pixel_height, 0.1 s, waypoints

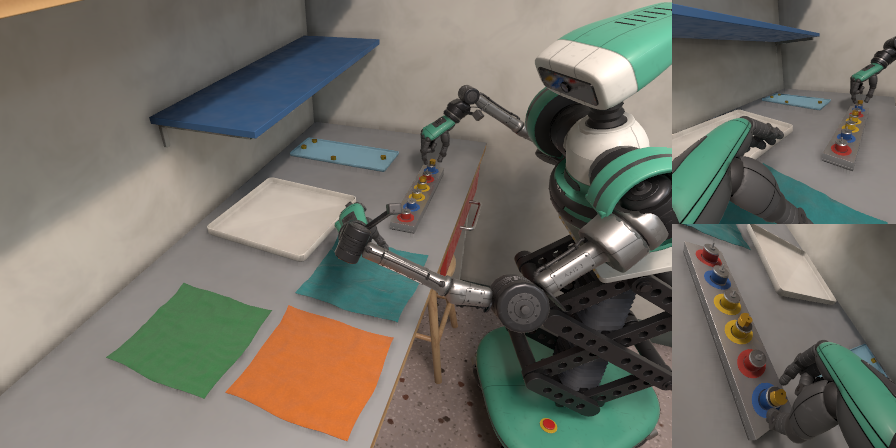R 277 695 1371, -2 100 0, -97 -2 -26, 19, tips 15 23 124, 16 70 126, 6 43 72, -10 41 62, -22 40 56. L 56 645 929, 42 74 52, 42 35 -84, 96, tips 15 12 123, 21 -106 124, 4 -106 125, -12 -107 122, -28 -104 102. Base. Camera 760, -3 56 83, 100 5 0

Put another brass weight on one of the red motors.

R432158067499500499499t500500500i500500500m500500500r500500503l500500503 L372227115 B500500500
